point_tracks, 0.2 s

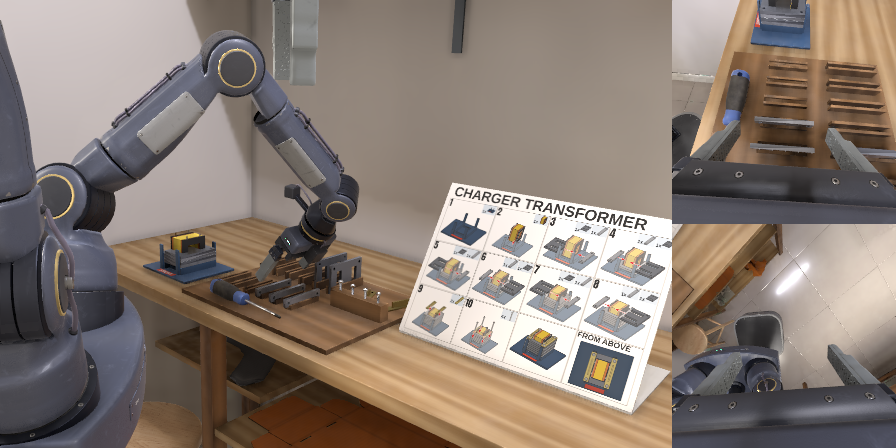R -40 -141 598, -3 97 25, 20 25 -95, 110. L -106 90 1340, -51 62 60, 67 -16 72, 110. Base. Camera 493, 3 -97 -25
0: (293.6, -74.8, 0.568)
1: (282.2, 66.5, 0.659)
2: (302.6, 70.0, 0.536)
10: (311.5, 231.1, 1.267)
11: (305.5, 260.7, 1.387)
12: (258.9, 273.9, 1.293)
base: (0.000, 0.000, 0.000)

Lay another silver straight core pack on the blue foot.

0: (293.7, -74.7, 0.568)
1: (282.4, 66.5, 0.659)
2: (302.8, 70.1, 0.536)
10: (309.7, 233.2, 1.273)
11: (303.9, 262.6, 1.392)
12: (257.3, 275.8, 1.298)
